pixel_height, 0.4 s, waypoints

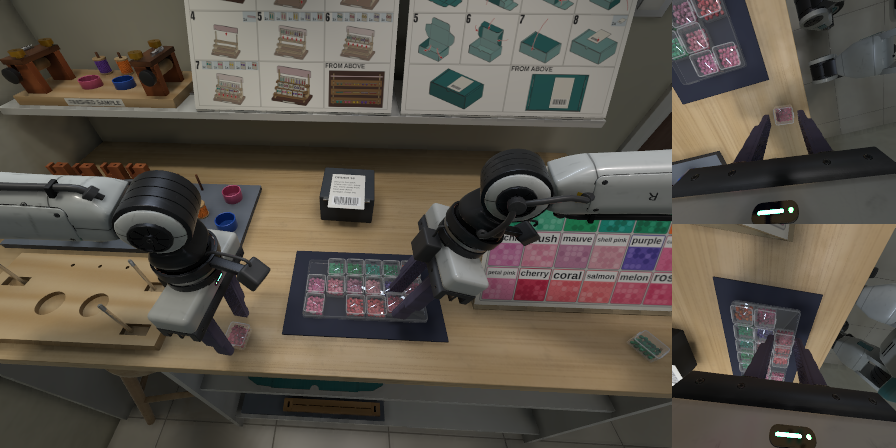R 107 436 240, -31 95 1, -4 0 -100, 37. L -165 445 193, 0 100 0, -17 0 -99, 51. Base. Camera 482, 0 72 69, 100 0 0

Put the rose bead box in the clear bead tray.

R398300041500500500510 L234330028500500500483 B500500500
